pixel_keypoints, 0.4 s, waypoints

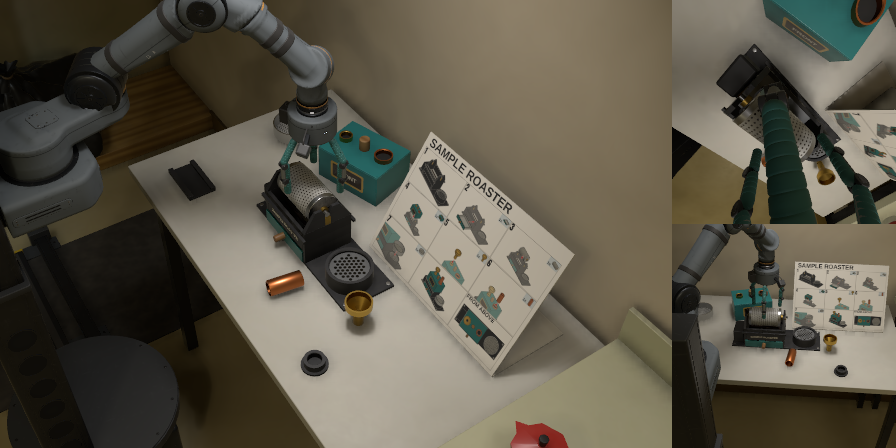R -48 -96 1808, 0 69 72, 85 -38 36, 113. Base. Camera 1368, 0 -71 -71

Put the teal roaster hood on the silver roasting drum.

R491324506475393516512380498 B500500500
